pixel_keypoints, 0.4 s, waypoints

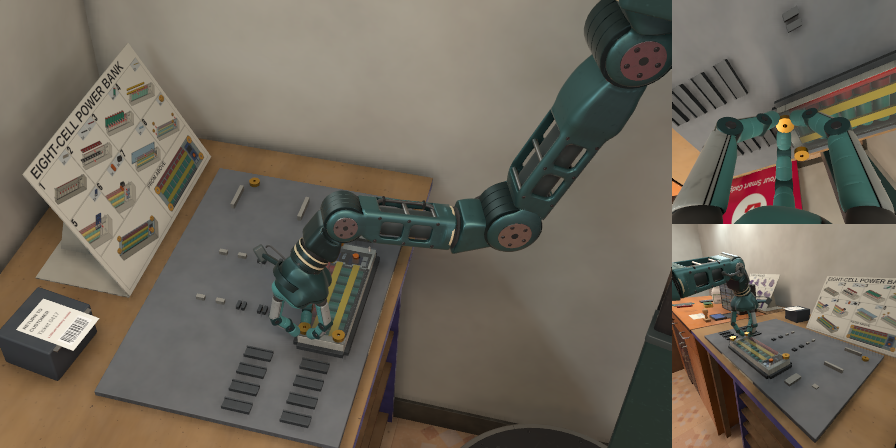R -55 175 1582, 0 73 68, 94 -24 25, 16, tips 0 -15 152, 15 8 153, -14 8 152. Base. Camera 1267, 0 -73 -68

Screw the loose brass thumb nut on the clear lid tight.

R465578500461653501473648498t500509496i489492494m510494495
